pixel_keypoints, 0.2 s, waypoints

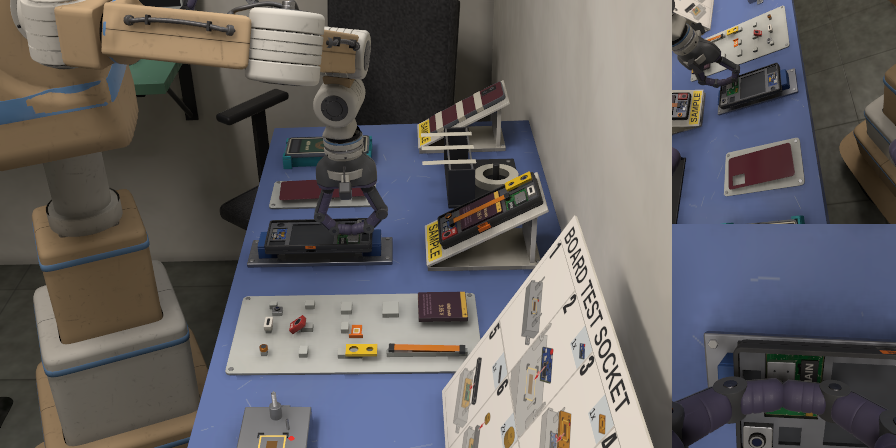R 25 18 1437, 9 85 52, -99 4 9, 0, tips 0 -7 129, 0 5 129. L -204 -349 1582, 21 94 -29, -91 29 30, 126, tips 0 75 146, 0 -74 147. Base. Camera 800, -6 -86 -51

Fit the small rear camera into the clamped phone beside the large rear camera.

R502414489519515488497516489t500490502i500512502 L372126500347223500419178500 B500500500
